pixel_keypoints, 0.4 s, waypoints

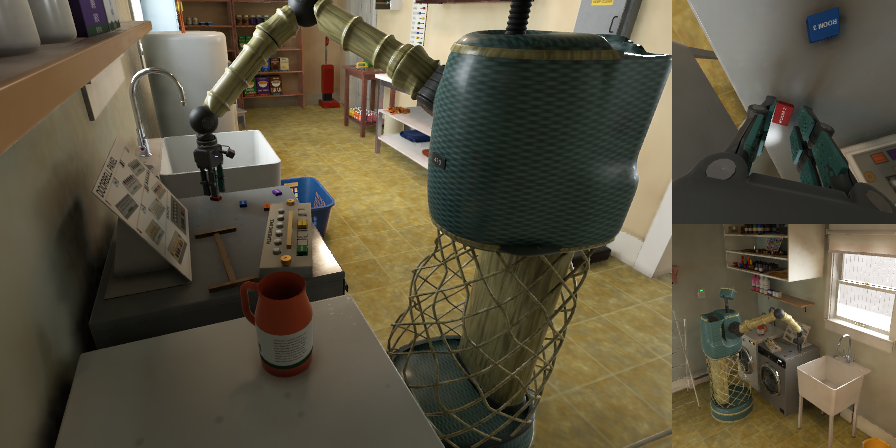R -412 -120 1336, -1 88 48, -30 46 -84, 30. Base. Camera 573, 1 -88 -47

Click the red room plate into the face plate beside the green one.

R373402506 B500500500
